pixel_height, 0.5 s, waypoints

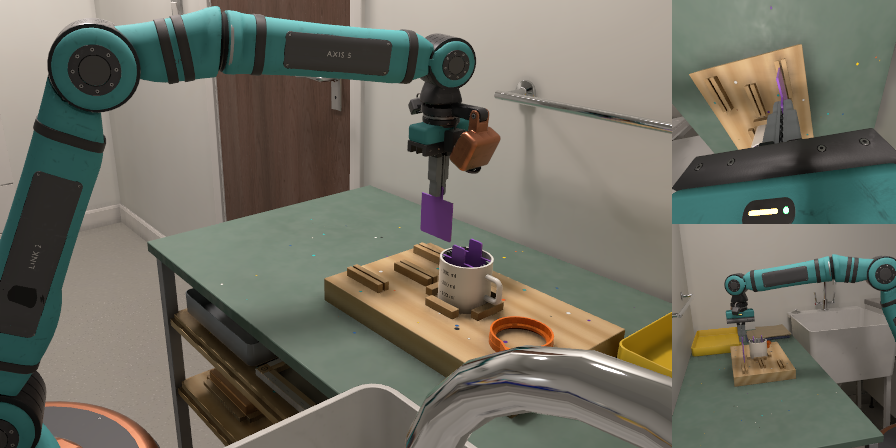R 179 391 1148, 0 100 0, 80 0 60, 2. Base. Camera 574, 0 37 93, 100 1 0

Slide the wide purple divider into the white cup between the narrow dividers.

R454164252500500500498 B500500500
